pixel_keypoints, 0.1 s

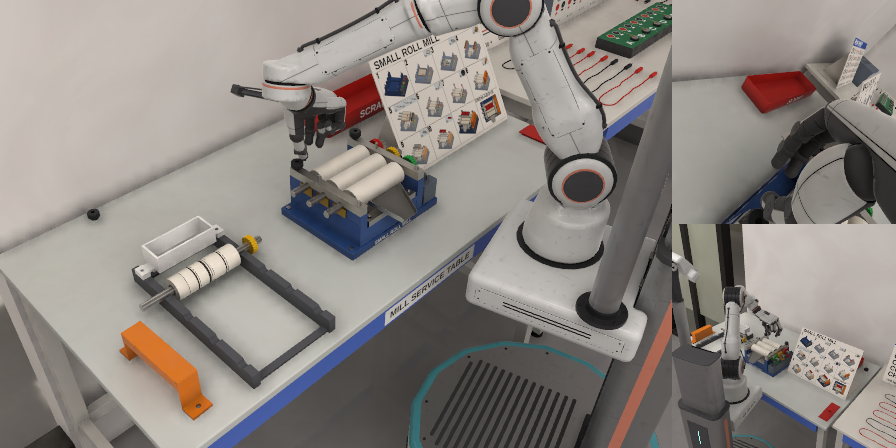R -60 -172 1510, 2 71 70, 34 -66 67, 33, tips 26 43 175, 34 97 178, 9 97 178, -14 57 94, -30 56 85. Base. Camera 1762, 0 -78 -63

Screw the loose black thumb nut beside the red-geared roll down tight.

R470326486468406485478382488t492494501i500500500m500499500r500500500l501500500 B500500500
